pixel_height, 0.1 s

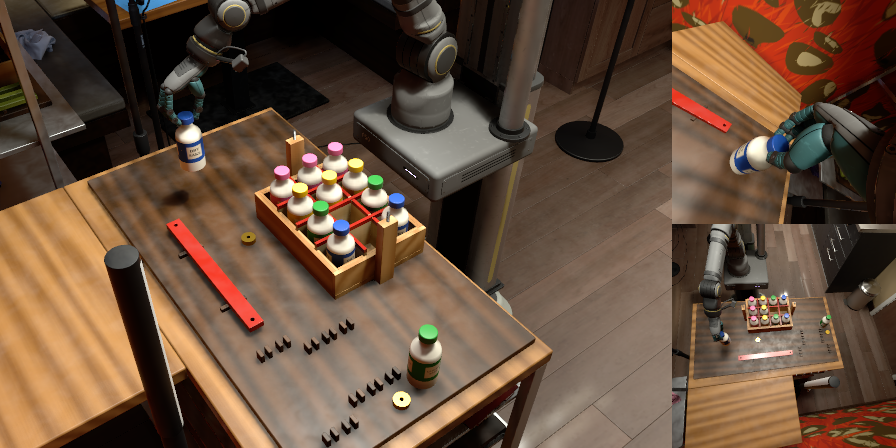R -275 756 1101, 0 100 0, -92 0 -40, 20, tips 13 23 104, 20 56 105, 4 56 105. Base. Camera 977, 0 68 73, 100 0 0

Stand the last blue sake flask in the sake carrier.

R218115245500483500486t503527489i498485495m500487494 B500500500
